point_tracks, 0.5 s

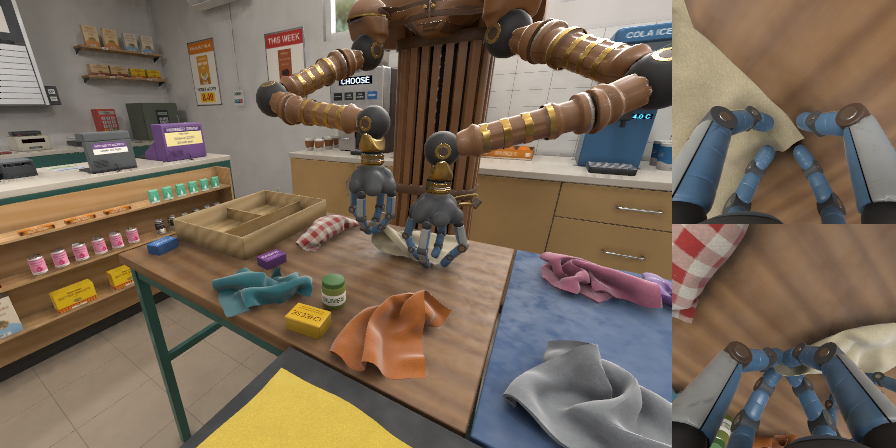R 99 12 855, 2 93 36, 83 18 -53, 5, tips 0 -12 176, 10 -1 173, -1 13 175, -14 0 175. L 253 89 807, 2 93 36, 81 20 -56, 47, tips 0 35 177, 32 0 176, 0 -32 176, -32 0 176. Base. Camera 391, -2 -93 -36
0: (370.9, 185.6, 0.813)
1: (365.9, 226.3, 0.862)
2: (373.9, 228.0, 0.849)
3: (0.000, -0.012, 0.176)
4: (0.010, -0.001, 0.173)
5: (-0.001, 0.013, 0.175)
6: (-0.014, 0.000, 0.175)
10: (434.4, 214.0, 0.764)
11: (442.7, 259.8, 0.788)
12: (417.9, 253.3, 0.825)
13: (0.000, 0.035, 0.177)
14: (0.032, 0.000, 0.176)
15: (0.000, -0.032, 0.176)
16: (-0.032, 0.000, 0.176)
base: (0.000, 0.000, 0.000)

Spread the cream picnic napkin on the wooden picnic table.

0: (370.9, 185.6, 0.812)
1: (366.7, 226.5, 0.861)
2: (373.1, 227.9, 0.850)
3: (0.000, -0.003, 0.170)
4: (-0.001, 0.000, 0.167)
5: (0.000, -0.001, 0.167)
6: (0.000, 0.000, 0.166)
10: (434.0, 213.7, 0.766)
11: (440.5, 259.0, 0.792)
12: (419.1, 253.4, 0.825)
13: (0.000, 0.031, 0.177)
14: (0.027, 0.000, 0.175)
15: (0.000, -0.027, 0.175)
16: (-0.027, 0.000, 0.176)
